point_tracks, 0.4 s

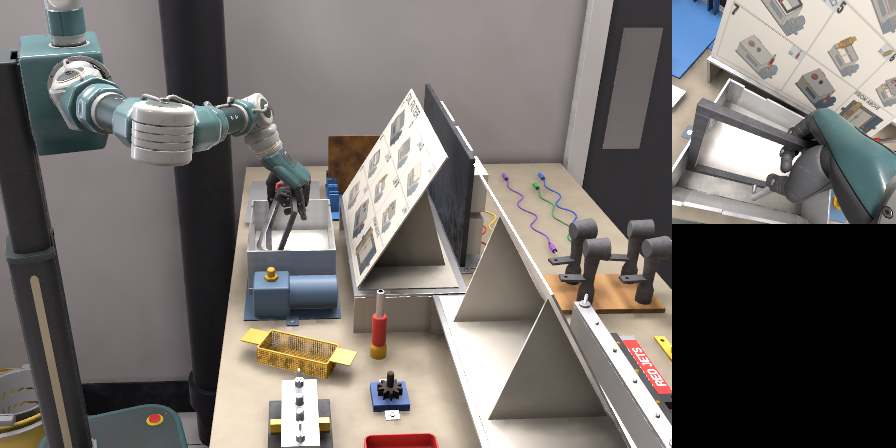R -105 -34 1602, -19 86 48, 97 22 -1, 7, tips 15 18 124, 19 30 94, 4 50 122, -11 29 86, -27 89 109. Base. Camera 810, 1 -90 -44
0: (295.0, 156.3, 1.545)
1: (279.4, 205.4, 1.602)
2: (291.9, 208.3, 1.602)
3: (0.015, 0.018, 0.124)
4: (0.019, 0.030, 0.094)
5: (0.004, 0.050, 0.122)
6: (-0.011, 0.029, 0.086)
7: (-0.027, 0.089, 0.109)
base: (0.000, 0.000, 0.000)

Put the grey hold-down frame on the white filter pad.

0: (305.4, 165.9, 1.560)
1: (293.8, 216.8, 1.613)
2: (306.1, 218.5, 1.612)
4: (0.019, 0.029, 0.094)
5: (0.004, 0.050, 0.121)
6: (-0.011, 0.029, 0.087)
7: (-0.029, 0.093, 0.108)
